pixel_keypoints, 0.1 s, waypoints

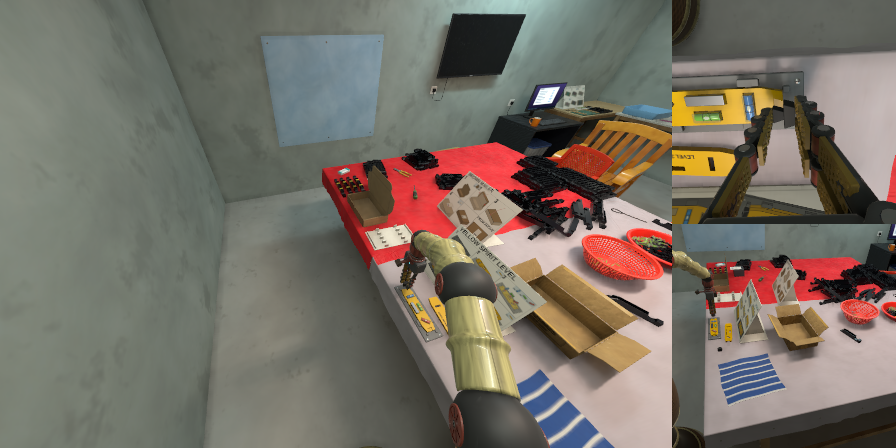R 336 274 1054, -1 76 65, -30 -62 73, 25. Base. Camera 974, 0 -75 -66

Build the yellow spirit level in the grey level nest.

R576563505571590511567582501 B500501501
